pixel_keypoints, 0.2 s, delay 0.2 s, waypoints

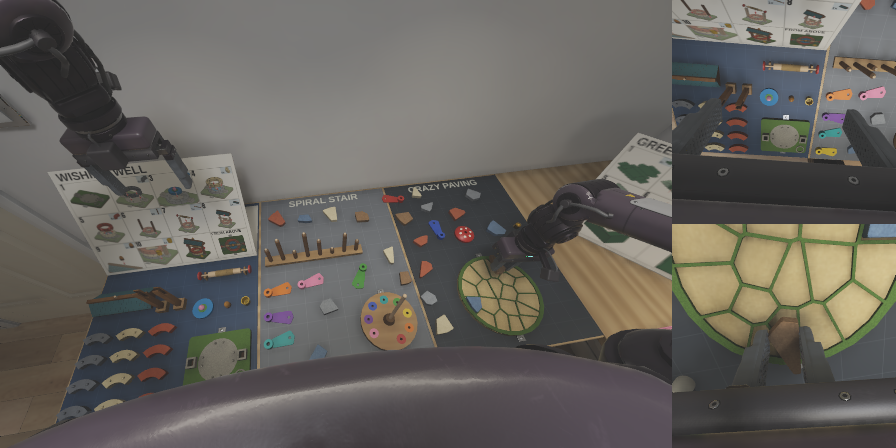R 452 115 711, 0 55 83, -100 3 -2, 26. L -338 -73 479, 0 56 83, 99 -11 8, 110. Base. Head -8 56. Camera 703, 0 -56 -83

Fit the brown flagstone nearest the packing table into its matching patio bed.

R688531511667563510655563510 L269355500353434500280445500 B501499500 E500500
